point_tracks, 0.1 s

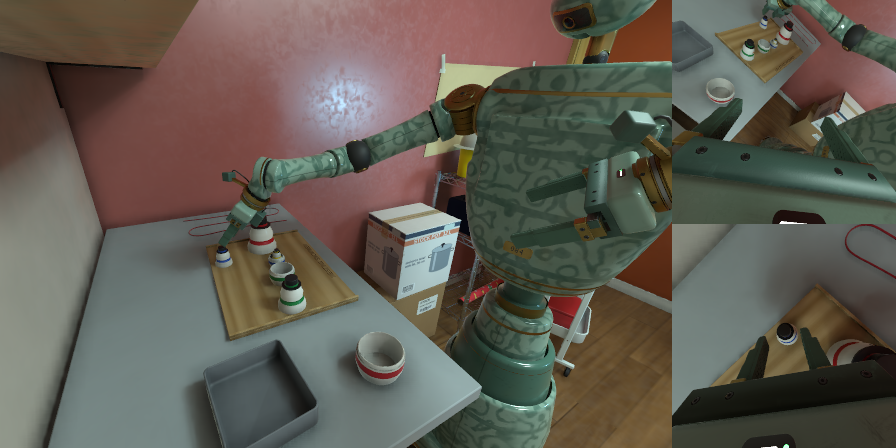R -280 32 783, -61 71 37, 8 -40 91, 45. L 281 -13 434, -58 25 77, 56 -57 60, 110. Base. Camera 449, 3 -91 -41
0: (250.8, 201.5, 0.739)
1: (222.4, 241.0, 0.754)
2: (232.5, 230.0, 0.813)
10: (644.3, 185.2, 0.341)
11: (536.6, 191.2, 0.473)
12: (521.3, 240.9, 0.395)
base: (0.000, 0.000, 0.000)

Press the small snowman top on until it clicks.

0: (245.3, 204.4, 0.744)
1: (217.1, 243.5, 0.758)
2: (227.6, 232.4, 0.818)
10: (644.4, 185.4, 0.341)
11: (536.6, 191.3, 0.473)
12: (521.3, 241.1, 0.395)
